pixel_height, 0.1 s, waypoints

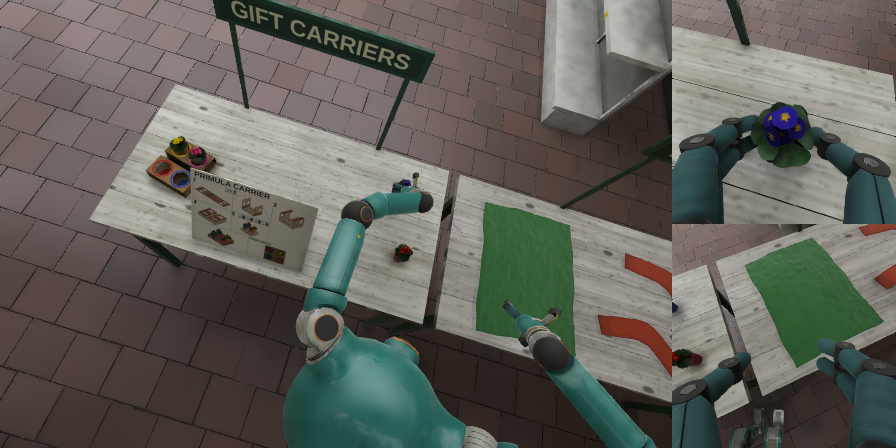R 660 924 115, 35 81 47, 79 1 -61, 72, tips 0 -45 145, 12 44 147, -12 44 146. L 431 1166 642, 3 77 64, 100 0 -6, 52, tips 0 35 145, 12 -34 147, -12 -33 146. Base. Camera 1240, 11 92 37, 99 -12 0

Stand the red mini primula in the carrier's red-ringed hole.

R509310299500502501501t500500500i500499500m500501501 L406184103499500499485t500491499i500508499m500506499 B500500500
